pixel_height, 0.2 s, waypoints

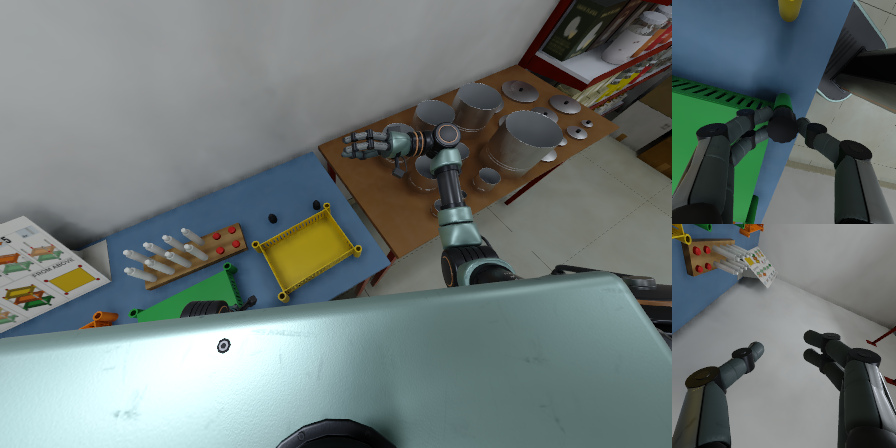R 32 412 414, -99 0 -11, 4 -90 -42, 44, tips 0 -31 145, 12 30 147, -12 30 147. L -272 735 34, -1 100 -1, 68 0 -73, 24, tips 0 21 145, 12 -20 146, -12 -20 146. Base. Camera 828, 0 89 45, 100 0 0

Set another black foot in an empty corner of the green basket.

R348149416500500500501t500500500i500500500m500500500 L244324093500556498485t500490497i500506498m500508498 B500500500
